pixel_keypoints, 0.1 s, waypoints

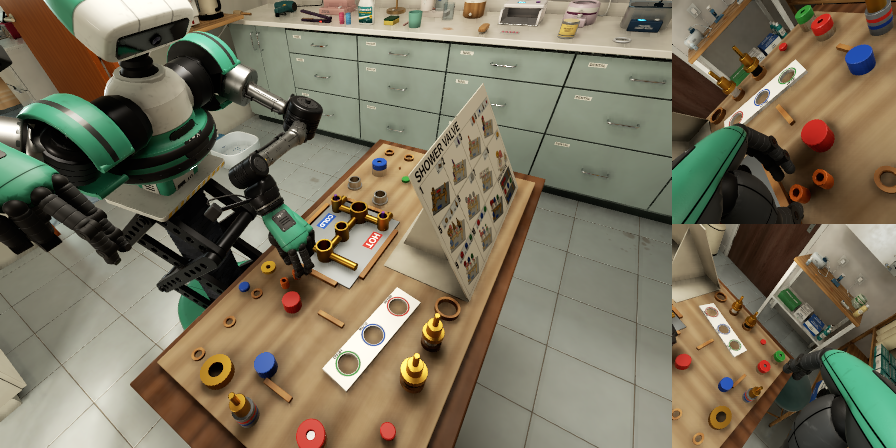R -298 16 373, 9 72 69, 94 18 -30, 96, tips 15 -12 123, 23 106 124, 6 106 125, -10 40 66, -21 39 60. L -92 91 709, 9 72 69, -71 -45 55, 29, tips 14 -25 124, 24 -69 126, 7 -69 125, -10 -40 66, -22 -39 59. Base. Camera 604, -8 -72 -69

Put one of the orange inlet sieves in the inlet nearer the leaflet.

R159382498210505499279534499t500500500i499500500m499500500r500500500l500500500 L448513520453561515466575520t500500500i500500500m500500499r500500499l500500499 B500500500
